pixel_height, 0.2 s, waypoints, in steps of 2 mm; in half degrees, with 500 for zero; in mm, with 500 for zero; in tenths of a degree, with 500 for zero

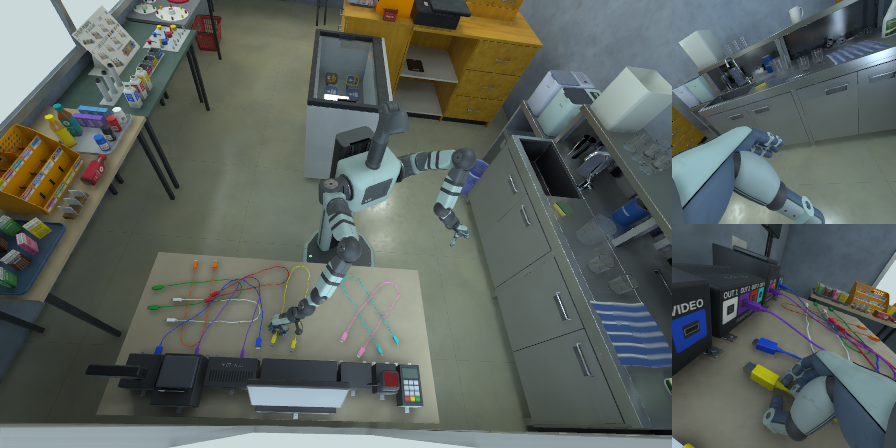R -91 1338 319, -11 87 -48, -97 0 23, 7, tips 15 25 90, 15 53 91, 5 37 62, -8 34 55. L 747 1201 750, 20 91 -37, -87 0 -49, 81, tips 13 10 103, 18 -89 104, 3 -89 105, -11 -90 102. Base. Camera 1336, 10 83 55, 99 -12 0

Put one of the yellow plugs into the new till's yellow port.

R276333000500500500496t500502501i501496501m500500499r500500500 L458240067
